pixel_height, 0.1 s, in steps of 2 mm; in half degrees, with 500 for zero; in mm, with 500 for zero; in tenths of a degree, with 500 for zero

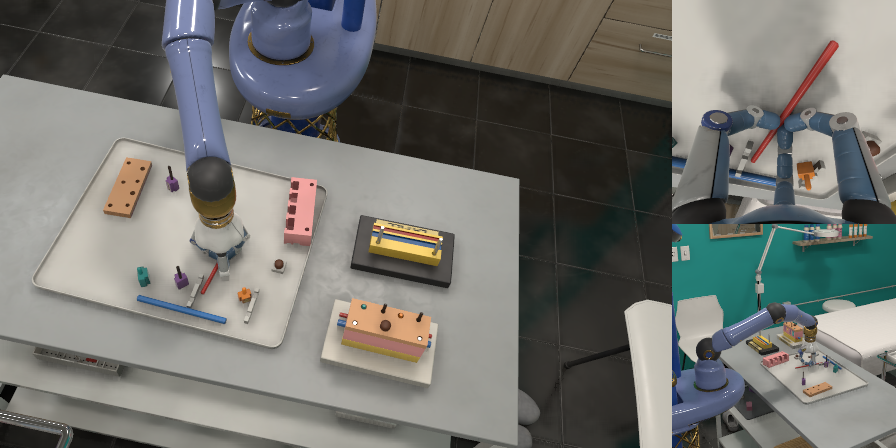R -128 999 566, 2 100 -2, 94 -2 -33, 5, tips 0 -14 133, 7 5 133, -7 5 133. Base. Camera 1805, 8 83 55, 100 -9 0

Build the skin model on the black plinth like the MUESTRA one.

R223256407500500500495t500504498i495496496m505496496 B500500500
